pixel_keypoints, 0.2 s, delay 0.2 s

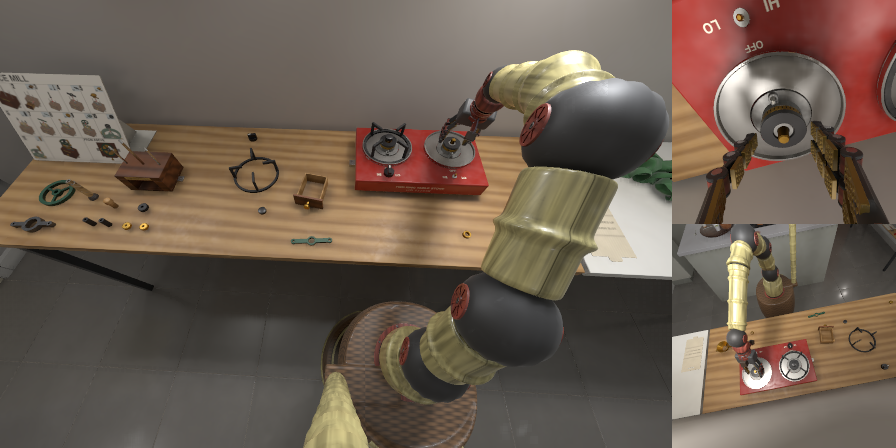R 423 -306 853, 7 11 99, -95 -30 10, 70. Base. Camera 735, 0 -47 -88

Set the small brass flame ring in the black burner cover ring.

R639331435631364445612357443 B500500500
